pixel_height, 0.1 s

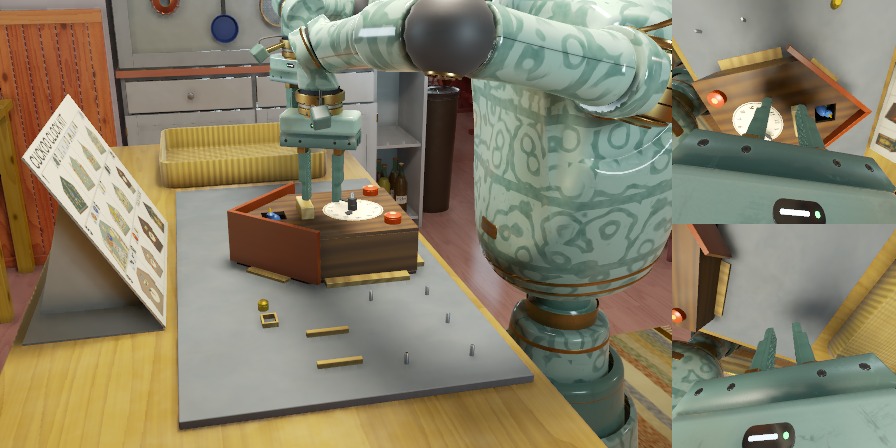R -67 301 1291, 0 100 0, -76 0 65, 23. L -23 338 995, 0 100 1, -98 0 20, 34. Base. Camera 475, 0 36 93, 100 1 0

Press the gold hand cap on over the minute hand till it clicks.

R300121174 L301205132499493500500 B500500500
